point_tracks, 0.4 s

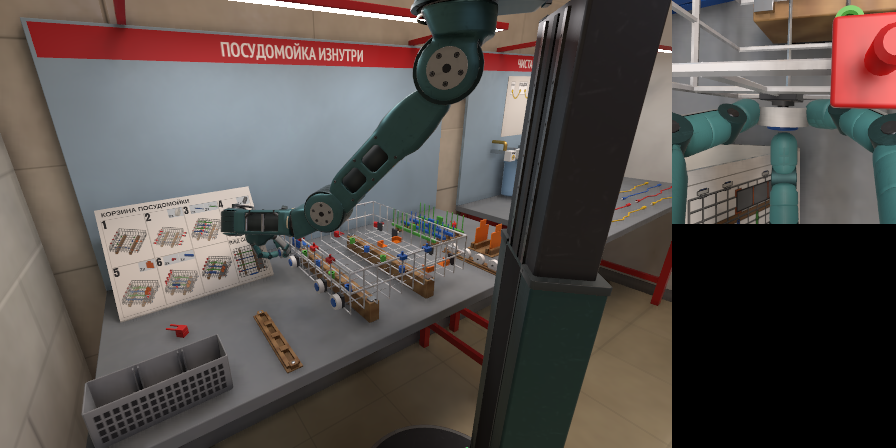R -183 90 1028, 33 63 70, 7 72 -69, 23, tips 0 -26 152, 22 13 152, -7 4 146. Base. Camera 505, -4 -94 -34
0: (258.2, 227.8, 0.944)
1: (277.4, 246.1, 1.043)
2: (276.7, 256.8, 1.013)
3: (0.000, -0.026, 0.152)
4: (0.022, 0.013, 0.152)
5: (-0.007, 0.004, 0.146)
base: (0.000, 0.000, 0.000)

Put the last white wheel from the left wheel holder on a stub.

0: (255.5, 230.8, 0.945)
1: (278.3, 245.9, 1.045)
2: (278.0, 257.1, 1.016)
3: (0.000, -0.027, 0.152)
4: (0.023, 0.013, 0.152)
5: (-0.008, 0.004, 0.146)
